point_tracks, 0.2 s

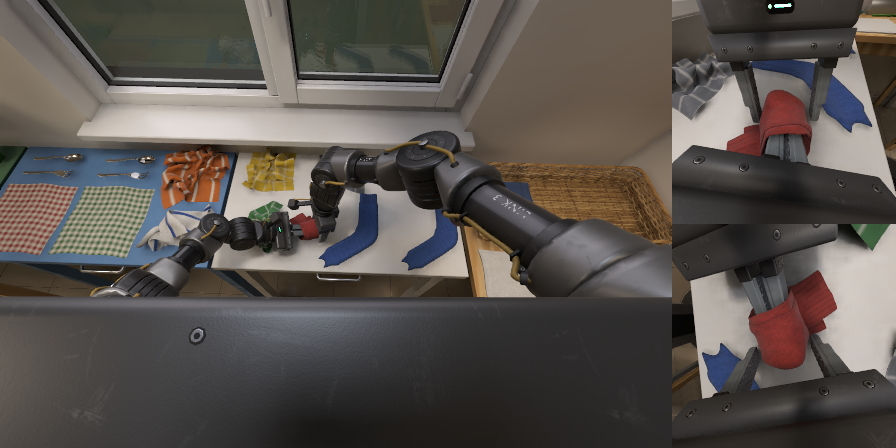R -55 13 861, -17 48 86, -27 -86 42, 70. L -81 18 860, 86 -4 50, 17 97 -20, 4. Base. Head 0 64. Camera 1604, 0 -44 -90
0: (322.7, 207.2, 0.758)
1: (321.3, 239.9, 0.842)
2: (314.2, 215.0, 0.881)
10: (272.0, 231.1, 0.800)
11: (309.8, 232.5, 0.857)
12: (308.7, 225.2, 0.862)
base: (0.000, 0.000, 0.000)
head: (0.001, 1.121)

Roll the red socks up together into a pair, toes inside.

0: (322.6, 208.0, 0.762)
1: (321.2, 240.4, 0.847)
2: (314.2, 215.6, 0.885)
10: (271.9, 230.9, 0.801)
11: (309.7, 232.6, 0.859)
12: (308.5, 225.0, 0.864)
